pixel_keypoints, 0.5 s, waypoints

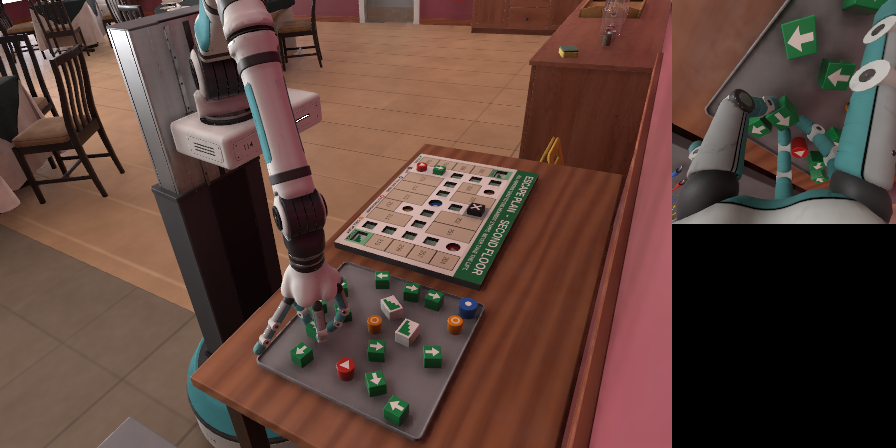R -35 189 882, 9 83 55, 77 30 -57, 32, tips 0 -23 146, 112 -37 130, 14 20 146, -14 21 146, -112 -36 130. Base. Camera 689, -9 -83 -55

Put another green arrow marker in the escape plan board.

R472564490472633486487645496t500509496i487505510m496492497r503494497l512504511 B500500500
